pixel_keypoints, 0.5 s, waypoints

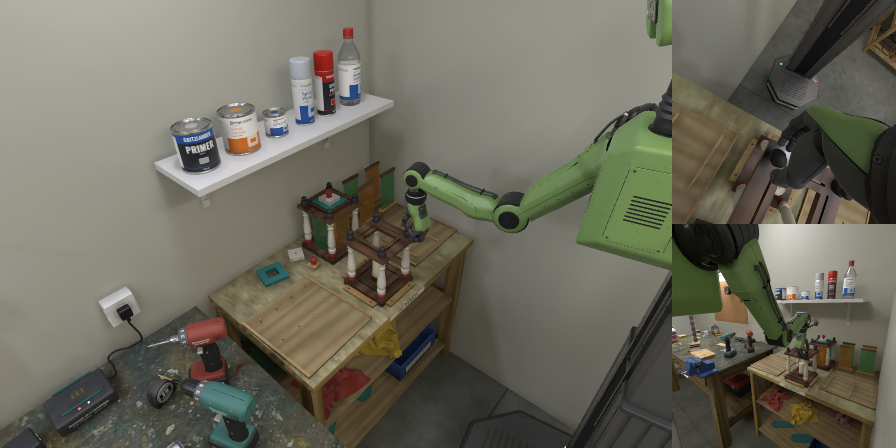R 243 20 1374, -34 43 83, 56 81 -19, 37, tips 15 21 124, 24 73 126, 6 73 125, -10 40 66. Base. Camera 1067, -5 -81 -58

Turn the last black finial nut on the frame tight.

R590483500568500499575515501t500504500i500487500m500491500r500500499 B500500500
